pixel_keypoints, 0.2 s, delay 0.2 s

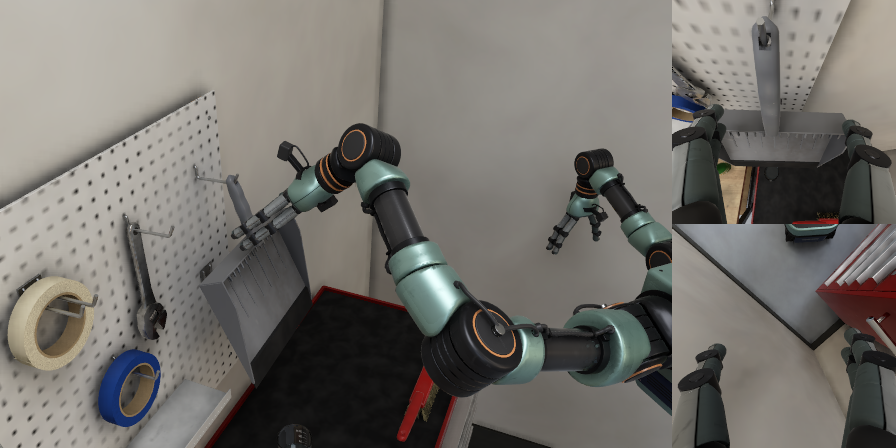R 650 48 1730, -1 86 51, -92 19 -34, 126, tips 0 -75 146, 12 74 147, -12 74 147. L -117 -14 1065, -71 39 59, 38 -48 79, 126, tips 0 75 145, 12 -74 147, -12 -74 147. Camera 1115, 1 -86 -51

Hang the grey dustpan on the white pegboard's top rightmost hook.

R746467500757517500715533500 L502406468472436471434495471t500500500i500499500m500500500
